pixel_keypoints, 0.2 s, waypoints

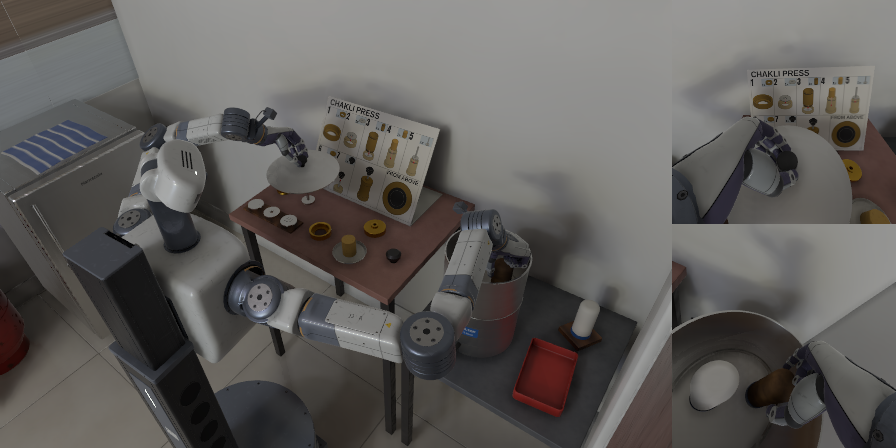R 422 109 1255, 8 76 65, 90 -33 27, 37, tips 15 11 124, 15 83 126, 6 43 74, -10 40 66, -21 40 59. L -103 -189 1436, 58 72 37, -34 63 -69, 25, tips 16 -26 125, 21 -66 125, 4 -65 126, -12 -59 121, -28 -62 110. Base. Camera 1210, -8 -76 -65

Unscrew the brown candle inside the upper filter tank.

R672511500655564508675563493t500499500i500500500m500500500r500500500l500500500 L438352500462405504466397496t504474491i499517494m501509497r500500500 B500500500
